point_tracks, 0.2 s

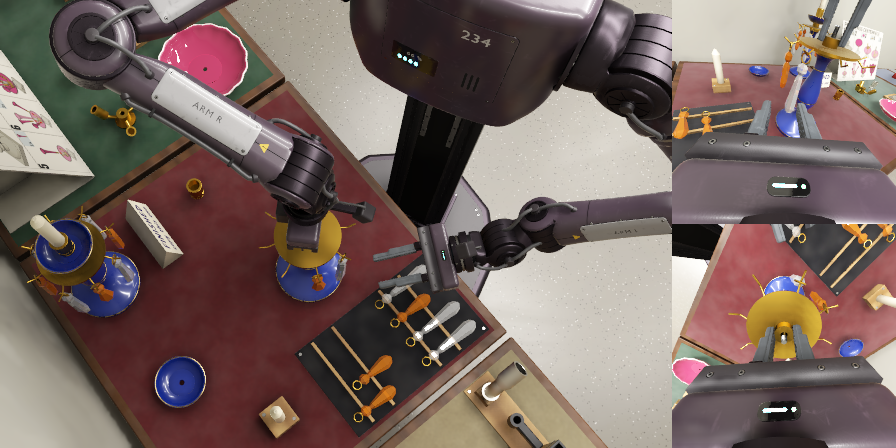R -46 13 1217, -2 33 95, -12 94 -33, 25. L 81 80 1287, -96 23 13, -20 -96 19, 36. Base. Camera 1387, 2 -33 -95
0: (305.6, 205.4, 1.104)
1: (308.6, 218.0, 1.225)
2: (305.0, 244.3, 1.210)
10: (450.8, 254.1, 1.271)
11: (378.7, 253.9, 1.293)
12: (385.7, 285.7, 1.282)
base: (0.000, 0.000, 0.000)

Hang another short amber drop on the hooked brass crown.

0: (305.5, 204.9, 1.104)
1: (308.2, 225.4, 1.220)
2: (305.3, 236.7, 1.214)
10: (451.8, 255.5, 1.265)
11: (380.4, 258.8, 1.296)
12: (388.8, 290.4, 1.286)
